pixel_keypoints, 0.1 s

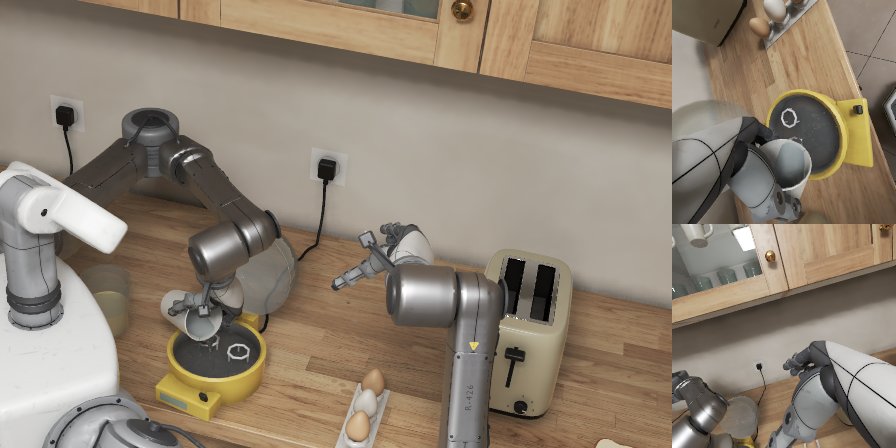R 41 46 1459, -60 14 79, 64 -51 57, 104, tips 9 -10 133, 25 112 135, 7 113 135, -11 113 131. L -250 162 1776, -70 38 61, -71 -26 -65, 61, tips 12 -13 134, 25 -90 135, 6 -91 136, -11 -87 131. Camera 2172, 8 -83 -55

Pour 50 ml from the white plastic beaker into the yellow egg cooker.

R583531500500581500553513500 L400604500341632502371643497t497485498i500509500m500504500r500502500
